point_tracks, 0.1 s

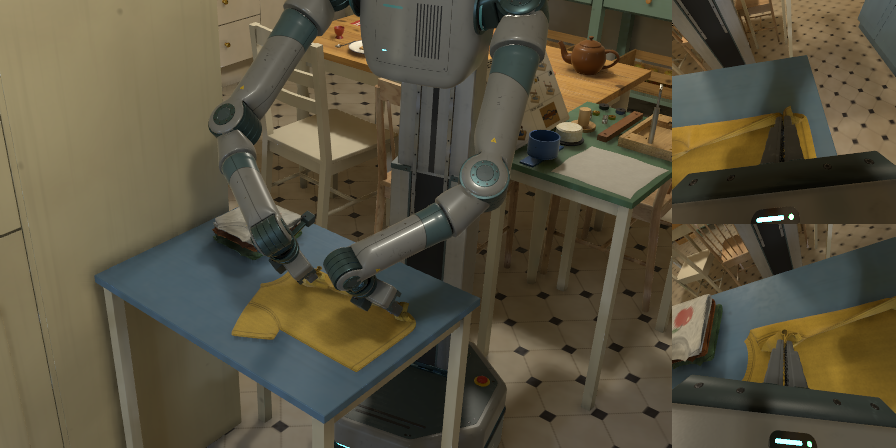R -61 121 2070, 29 37 88, 56 68 -47, 4. L 132 192 1980, 45 39 81, 75 33 -57, 3. Base. Camera 1977, 1 -87 -49
0: (292.0, 256.9, 1.964)
1: (306.3, 270.5, 2.075)
2: (311.8, 277.7, 2.064)
10: (371.7, 290.4, 1.883)
11: (397.6, 309.8, 1.973)
12: (389.6, 306.0, 1.987)
base: (0.000, 0.000, 0.000)

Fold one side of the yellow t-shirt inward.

0: (289.4, 264.0, 1.964)
1: (304.3, 276.1, 2.076)
2: (309.8, 283.2, 2.066)
10: (369.2, 295.2, 1.881)
11: (395.7, 312.4, 1.973)
12: (388.8, 309.0, 1.984)
